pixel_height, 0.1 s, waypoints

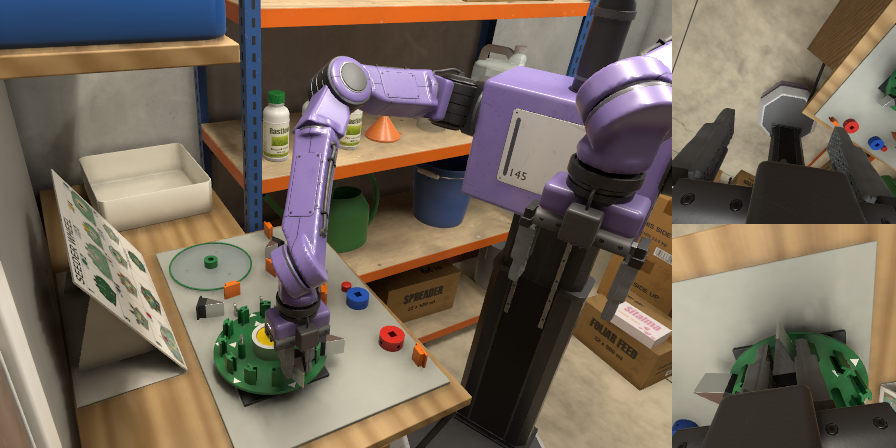R -23 666 626, 0 100 0, -88 0 -47, 24. L 283 348 466, 0 100 0, -79 0 61, 94. Base. Camera 770, 4 52 85, 100 -7 0

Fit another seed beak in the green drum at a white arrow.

R295367097500500500476 L562285422 B501500500
